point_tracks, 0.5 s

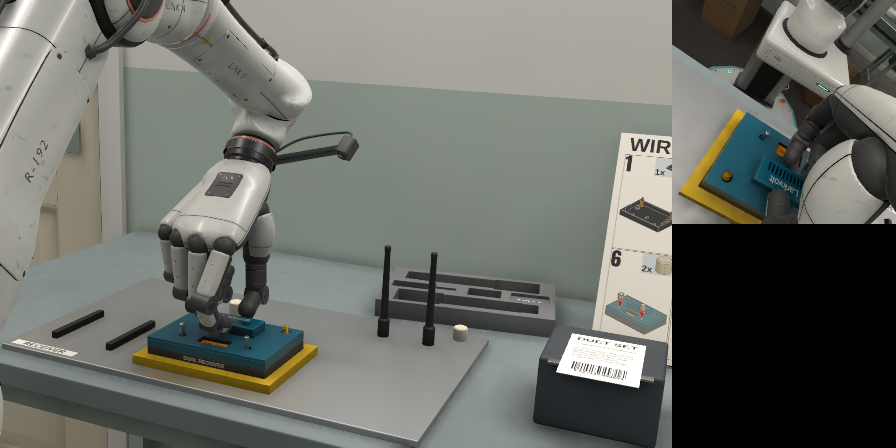R -120 120 973, -2 97 23, -40 21 -89, 17, tips 25 39 155, 25 94 156, 9 61 105, -14 58 89, -31 56 81. Base. Camera 396, 4 -97 -24
0: (230.8, 226.3, 0.946)
1: (240.0, 321.1, 0.990)
2: (223.7, 331.2, 0.957)
3: (0.025, 0.039, 0.155)
4: (0.025, 0.094, 0.156)
5: (0.009, 0.061, 0.105)
6: (-0.014, 0.058, 0.089)
7: (-0.031, 0.056, 0.081)
base: (0.000, 0.000, 0.000)

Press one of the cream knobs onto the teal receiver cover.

0: (231.6, 197.8, 0.970)
1: (236.3, 291.8, 1.013)
2: (229.0, 299.7, 0.985)
3: (0.025, 0.044, 0.155)
4: (0.025, 0.089, 0.156)
5: (0.009, 0.062, 0.105)
6: (-0.014, 0.057, 0.094)
7: (-0.030, 0.055, 0.085)
